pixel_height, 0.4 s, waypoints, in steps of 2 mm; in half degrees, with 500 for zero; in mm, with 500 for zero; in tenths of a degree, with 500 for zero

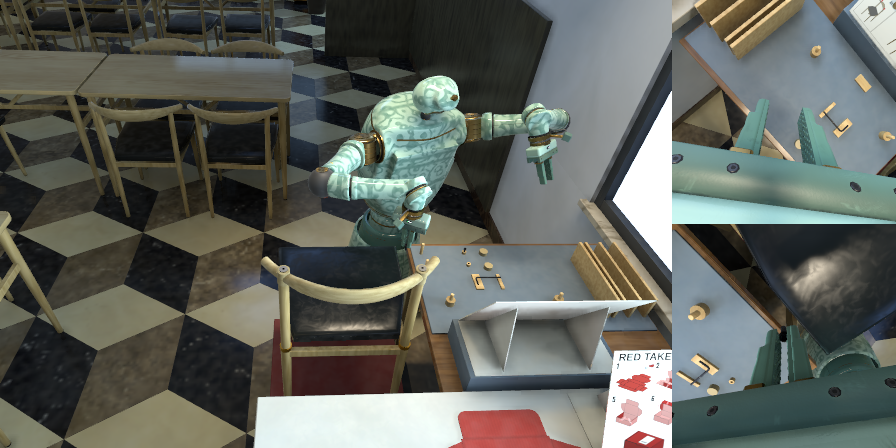R 280 1024 1129, 0 100 -1, -91 1 42, 9. L 751 872 1308, 32 86 -39, -77 0 -64, 32. Base. Camera 1976, 3 65 76, 100 -5 0

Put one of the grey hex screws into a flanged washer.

R406242476500500500491 L545178552 B485471515
